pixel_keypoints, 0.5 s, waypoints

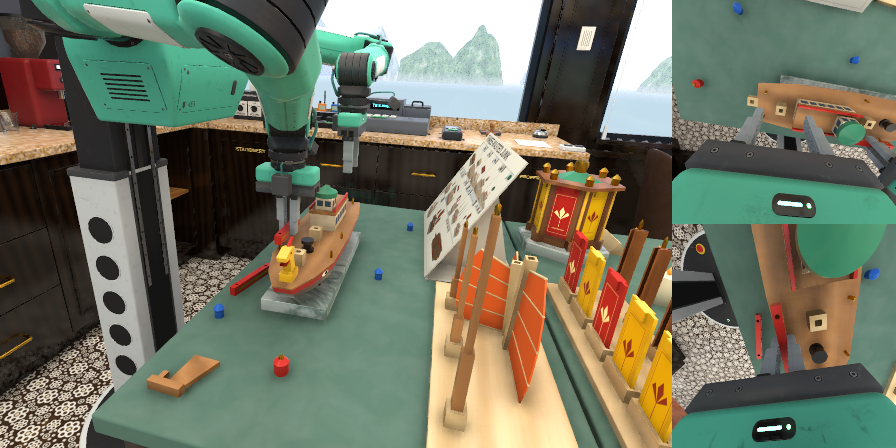R -93 7 751, -4 93 36, 97 12 -19, 11. L 35 -141 914, -3 93 36, -23 35 -91, 59. Base. Camera 1200, 4 -93 -36

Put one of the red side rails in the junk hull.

R452425508447514506457516509 L516332500510415500517405500 B500500500
